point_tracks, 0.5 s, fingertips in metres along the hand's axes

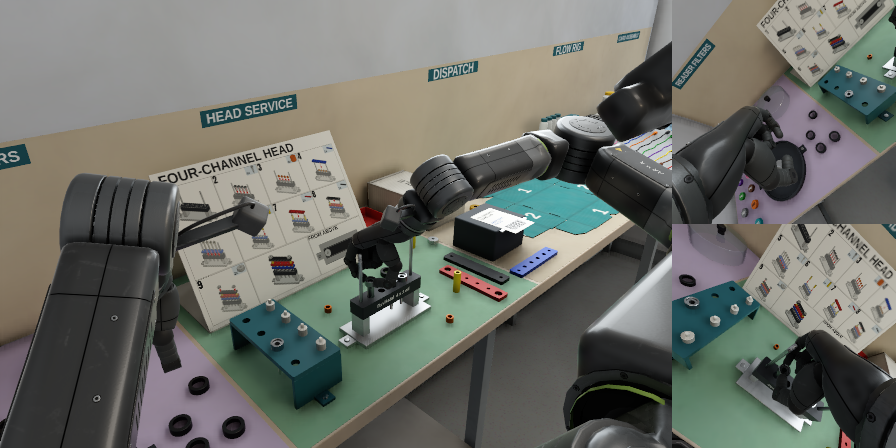R 59 105 824, -2 93 37, -77 -25 59, 7, tips 18 31 106, 18 61 108, 6 45 63, -10 42 56, -22 41 51. L -185 136 520, 4 90 43, 50 35 -79, 17, tips 17 -24 107, 17 -69 108, 6 -44 74, -10 -40 66, -21 -39 60. Base. Camera 1390, -4 -90 -43
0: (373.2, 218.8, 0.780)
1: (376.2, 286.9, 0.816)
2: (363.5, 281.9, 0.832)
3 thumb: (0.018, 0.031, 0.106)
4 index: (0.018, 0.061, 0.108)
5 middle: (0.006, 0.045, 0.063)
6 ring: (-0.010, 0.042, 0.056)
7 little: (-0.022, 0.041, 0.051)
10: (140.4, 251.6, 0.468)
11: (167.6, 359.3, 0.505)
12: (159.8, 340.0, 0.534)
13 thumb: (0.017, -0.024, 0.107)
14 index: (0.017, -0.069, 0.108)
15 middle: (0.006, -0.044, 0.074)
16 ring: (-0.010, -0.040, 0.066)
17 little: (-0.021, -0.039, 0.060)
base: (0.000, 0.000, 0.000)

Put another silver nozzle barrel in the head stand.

0: (373.2, 232.0, 0.791)
1: (374.6, 297.9, 0.829)
2: (365.3, 294.1, 0.841)
3 thumb: (0.018, 0.035, 0.104)
4 index: (0.019, 0.055, 0.105)
7 little: (-0.021, 0.041, 0.052)
10: (140.4, 251.5, 0.468)
11: (167.7, 359.4, 0.505)
12: (159.8, 339.8, 0.534)
17 little: (-0.021, -0.039, 0.059)
